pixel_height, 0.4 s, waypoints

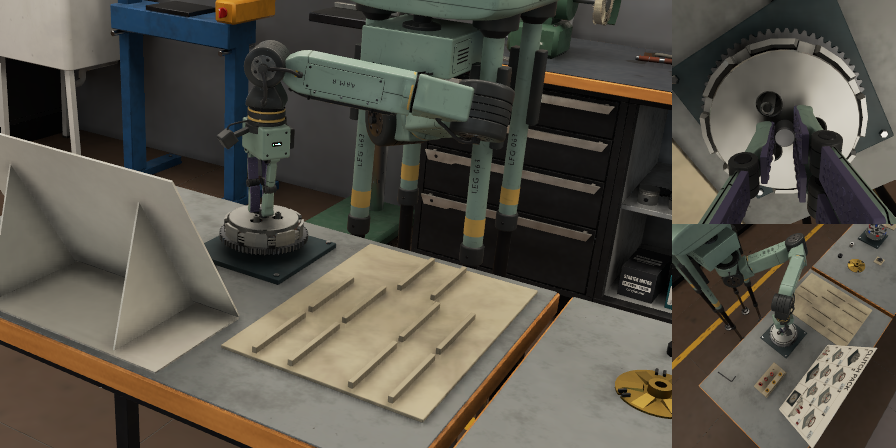R -94 568 1452, 0 100 0, -49 0 87, 14. Base. Camera 655, 2 38 92, 100 -5 0

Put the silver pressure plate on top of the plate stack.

R263203085500500500515
